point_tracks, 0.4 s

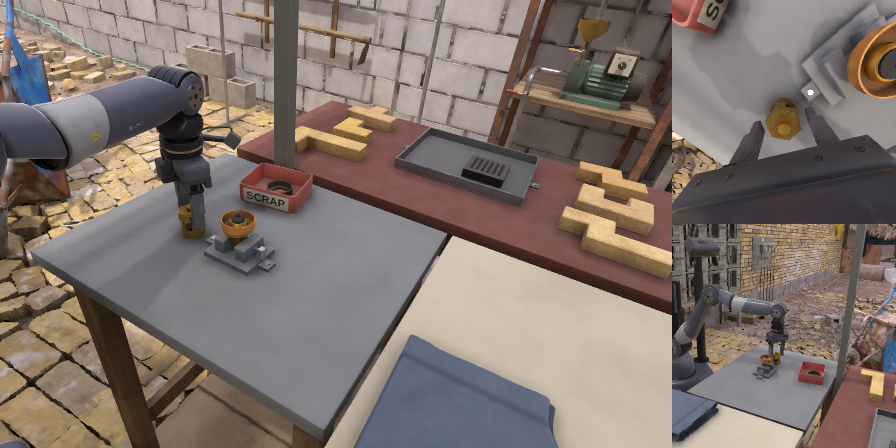R -268 -24 785, -9 82 57, 60 50 -62, 61. Base. Camera 500, 8 -82 -57
0: (182.4, 151.2, 0.717)
1: (182.0, 200.1, 0.810)
2: (198.9, 221.2, 0.760)
base: (0.000, 0.000, 0.000)

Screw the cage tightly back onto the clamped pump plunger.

0: (182.7, 153.2, 0.718)
1: (182.5, 202.0, 0.812)
2: (199.0, 222.7, 0.762)
